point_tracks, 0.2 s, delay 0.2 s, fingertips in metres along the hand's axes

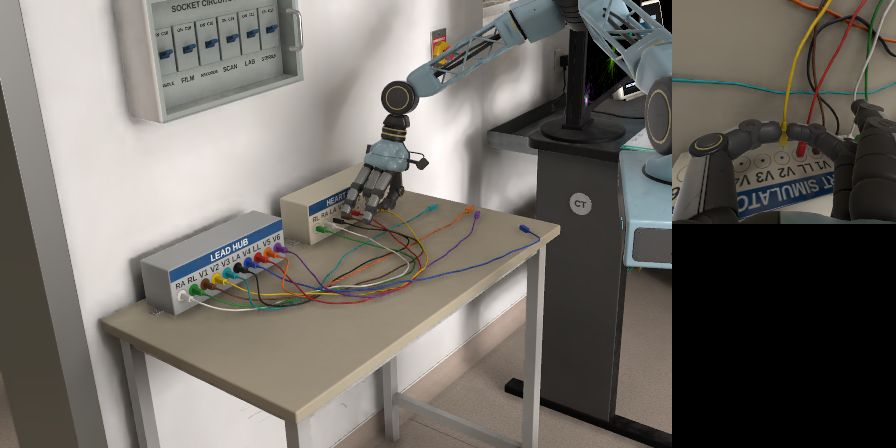R 106 -32 2040, -17 96 21, -58 8 -81, 5, tips 0 -15 157, 30 96 176, 0 13 159, -30 99 175. Base. Camera 799, -6 -92 -38
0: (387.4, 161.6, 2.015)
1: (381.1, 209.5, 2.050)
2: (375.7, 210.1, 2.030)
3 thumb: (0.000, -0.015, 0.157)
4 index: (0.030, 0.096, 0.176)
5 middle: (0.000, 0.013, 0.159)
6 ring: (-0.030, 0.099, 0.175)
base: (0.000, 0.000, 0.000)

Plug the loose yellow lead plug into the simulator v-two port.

0: (381.3, 163.1, 2.026)
1: (374.4, 210.7, 2.060)
2: (370.1, 211.3, 2.044)
3 thumb: (0.000, -0.003, 0.149)
5 middle: (0.000, -0.008, 0.147)
